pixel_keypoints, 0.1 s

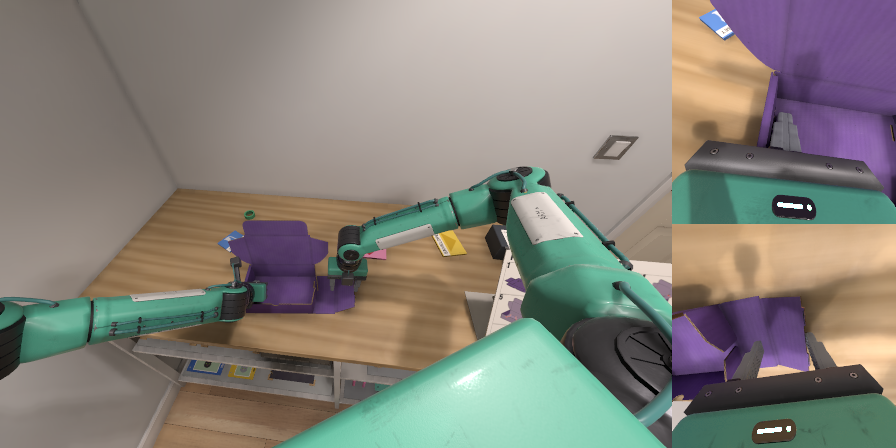R 26 197 805, -7 71 70, 100 5 4, 63. L -259 196 832, -2 2 100, 100 3 2, 0. Base. Head -23 45. Camera 750, 0 -71 -70

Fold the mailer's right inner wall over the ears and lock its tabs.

R505553491489587491513589492 L409607519425590517419590517 B500500500 E501500
